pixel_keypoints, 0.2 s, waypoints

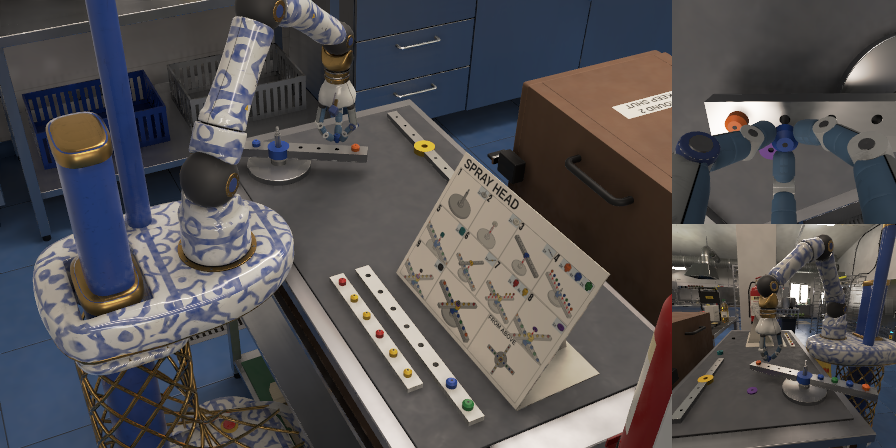R 3 -218 2066, 0 79 61, -81 -35 46, 17, tips 0 -16 146, 15 8 146, -14 8 147. Base. Camera 1206, 0 -79 -61

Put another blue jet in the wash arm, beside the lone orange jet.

R500300500503368502497363498t500505498i496497498m505496497 B500500500
